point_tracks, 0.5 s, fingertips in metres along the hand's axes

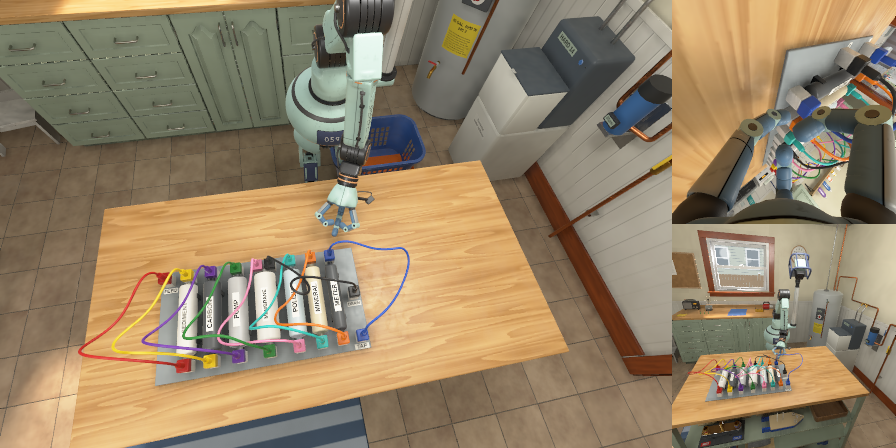R -3 24 967, -23 93 29, -15 26 -95, 10, tips 0 0 146, 16 9 110, -16 10 110. Base. Camera 937, 4 -44 -90
0: (343.3, 193.4, 0.932)
1: (334.7, 229.6, 0.981)
2: (333.2, 232.4, 0.953)
3 thumb: (0.000, 0.000, 0.146)
4 index: (0.016, 0.009, 0.110)
5 middle: (-0.016, 0.010, 0.110)
base: (0.000, 0.000, 0.000)

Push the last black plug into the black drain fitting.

0: (340.0, 206.2, 0.940)
1: (331.6, 241.5, 0.989)
2: (330.0, 244.6, 0.961)
3 thumb: (0.000, 0.001, 0.146)
4 index: (0.016, 0.009, 0.109)
5 middle: (-0.016, 0.010, 0.108)
